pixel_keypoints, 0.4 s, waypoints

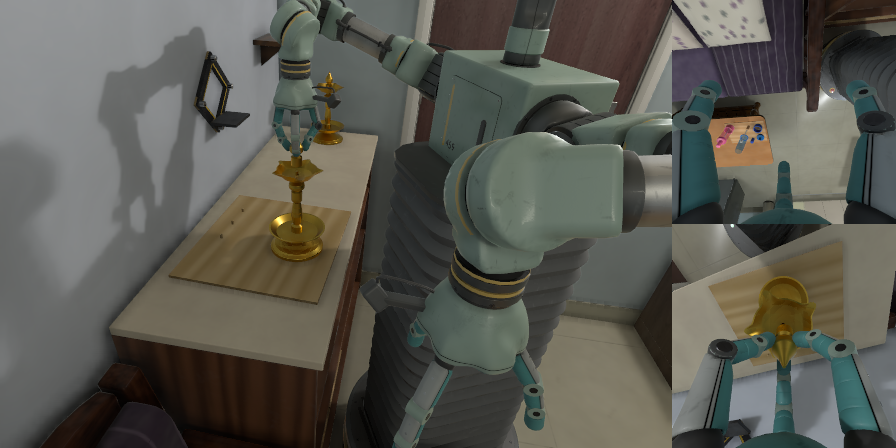R -87 -170 912, -4 84 53, -85 26 -47, 24, tips 0 -19 146, 18 10 146, -17 10 146. L 117 177 426, -4 84 53, -27 -53 81, 142, tips 0 82 147, 71 -41 147, -71 -41 147. Base. Camera 624, 5 -84 -53

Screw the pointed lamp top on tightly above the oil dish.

R459305507465385503454388510t500514493i479490489m520489488 L638628500579668500657867500 B500500500
